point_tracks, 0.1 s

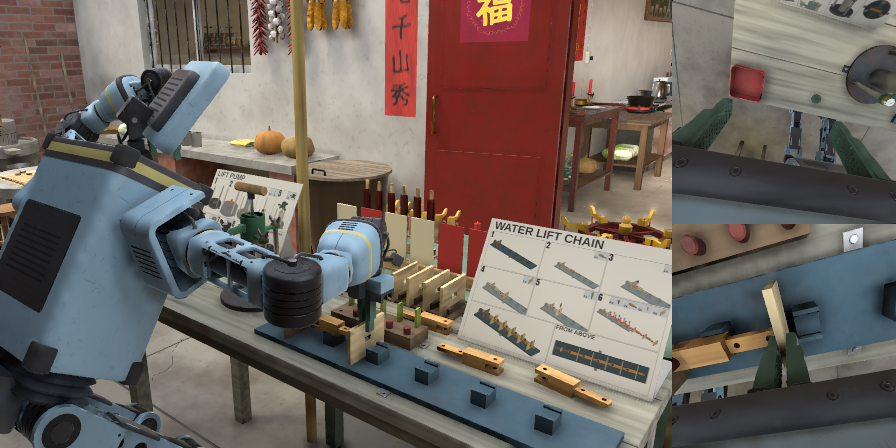R 67 220 1272, 1 96 28, 76 18 -63, 7. L -501 -206 1706, 2 96 29, 76 17 -62, 110. Base. Camera 648, -2 -96 -29
0: (365.7, 272.2, 1.237)
1: (360.8, 321.9, 1.280)
2: (370.5, 325.4, 1.263)
10: (159.6, 111.1, 1.672)
11: (177.0, 154.9, 1.666)
12: (151.2, 150.6, 1.747)
base: (0.000, 0.000, 0.000)

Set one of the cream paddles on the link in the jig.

0: (361.1, 272.0, 1.246)
1: (357.6, 321.7, 1.286)
2: (364.8, 324.4, 1.274)
10: (159.6, 111.0, 1.672)
11: (177.0, 154.8, 1.666)
12: (151.2, 150.5, 1.747)
